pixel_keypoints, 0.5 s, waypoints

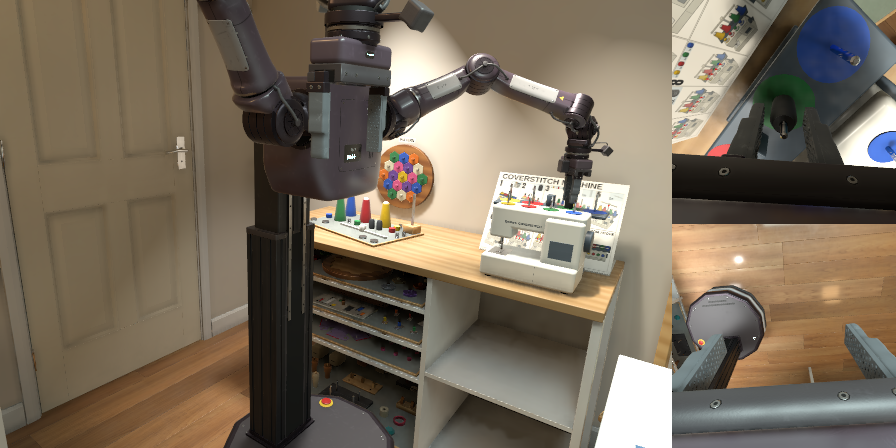R 17 -99 578, -3 97 25, -59 19 -79, 110. L 705 -78 1385, -3 97 25, -6 25 -97, 35. Base. Camera 1251, 3 -97 -25

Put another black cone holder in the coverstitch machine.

R516230499539378499481386499 L734367500731430500723425500 B500500500
